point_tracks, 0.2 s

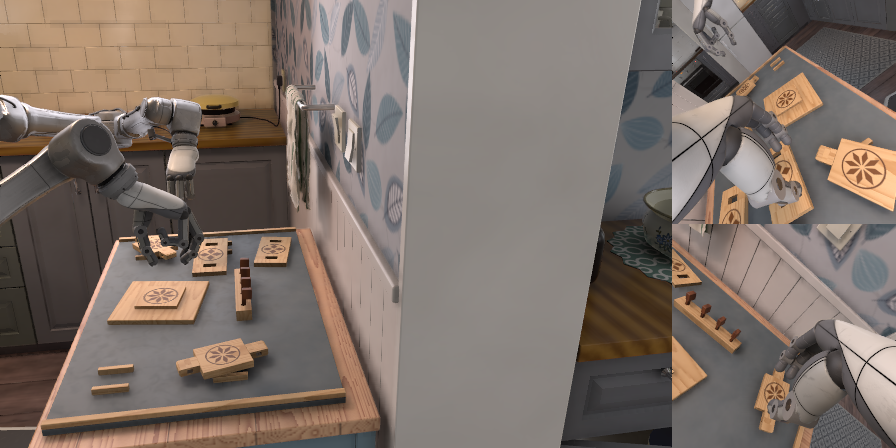R -292 55 1033, 0 93 37, 95 -11 28, 36, tips 14 25 134, 26 77 135, 6 77 135, -11 43 71. L -388 -43 1471, 0 93 37, -12 -37 92, 49, tips 13 -18 134, 26 -83 136, 7 -83 135, -11 -44 71. Base. Camera 1467, 0 -93 -37
0: (160.5, 189.2, 0.989)
1: (150.9, 256.5, 1.025)
2: (184.2, 252.6, 1.041)
3: (0.014, 0.025, 0.134)
4: (0.026, 0.077, 0.135)
5: (0.006, 0.077, 0.135)
6: (-0.011, 0.043, 0.071)
10: (174.5, 158.8, 1.427)
11: (181.0, 201.0, 1.503)
12: (177.5, 210.3, 1.440)
13: (0.013, -0.018, 0.134)
14: (0.026, -0.083, 0.136)
15: (0.007, -0.083, 0.135)
16: (-0.011, -0.044, 0.071)
base: (0.000, 0.000, 0.000)

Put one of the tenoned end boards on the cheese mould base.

0: (160.5, 189.3, 0.989)
1: (152.2, 256.4, 1.025)
2: (182.9, 252.8, 1.040)
3: (0.014, 0.027, 0.134)
4: (0.025, 0.075, 0.135)
5: (0.006, 0.075, 0.135)
6: (-0.010, 0.043, 0.071)
10: (170.0, 169.3, 1.425)
11: (180.6, 211.1, 1.501)
12: (168.9, 220.7, 1.438)
13: (0.013, -0.019, 0.134)
14: (0.026, -0.083, 0.135)
